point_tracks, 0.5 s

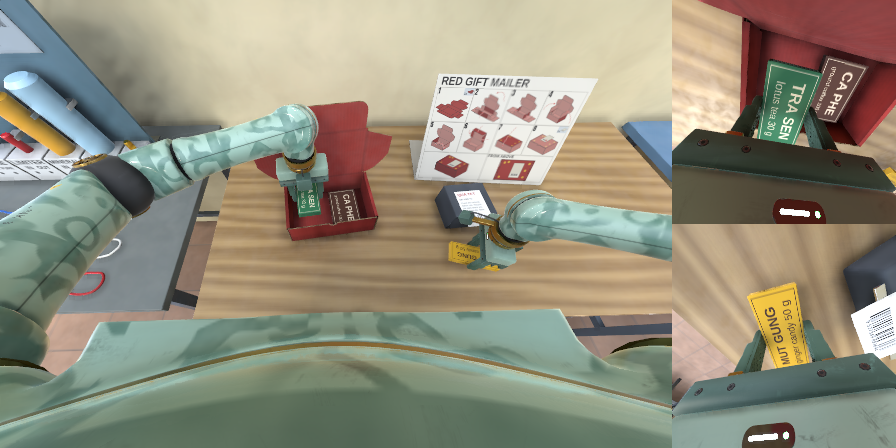R 358 81 585, 1 46 89, 26 -86 45, 51. L -75 -78 594, 0 47 88, 99 -13 7, 57. Base. Camera 610, 0 -47 -88
0: (502.2, 235.0, 0.478)
1: (472.3, 267.1, 0.569)
2: (471.8, 241.9, 0.600)
10: (300.4, 161.5, 0.488)
11: (321.0, 191.8, 0.597)
12: (292.2, 195.4, 0.591)
base: (0.000, 0.000, 0.000)

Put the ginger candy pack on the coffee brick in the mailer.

0: (502.2, 235.0, 0.478)
1: (472.2, 265.8, 0.570)
2: (471.8, 243.0, 0.599)
10: (306.1, 185.2, 0.580)
11: (322.0, 207.9, 0.689)
12: (298.9, 210.9, 0.684)
